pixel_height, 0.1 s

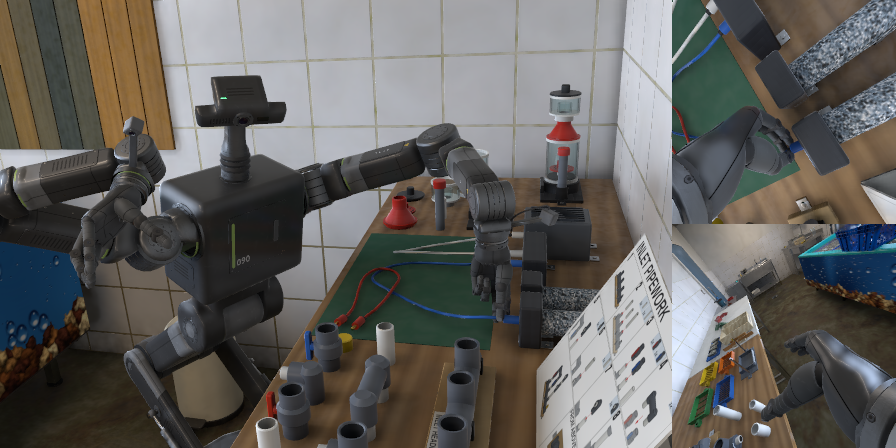R -329 364 898, 53 49 -69, -81 7 -58, 96, tips 15 -12 123, 21 106 124, 4 106 125, -13 107 122, -28 104 102. L 269 626 1127, -11 82 -56, -19 -57 -80, 4, tips 15 -35 125, 24 -56 125, 7 -52 126, -10 -43 57, -22 -41 51. Base. Camera 669, -2 35 94, 100 7 0

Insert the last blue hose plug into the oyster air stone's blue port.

R127254305500500500500 L499314043500500500517t500508500i501489501m500485499r500502507l501502507 B500500500
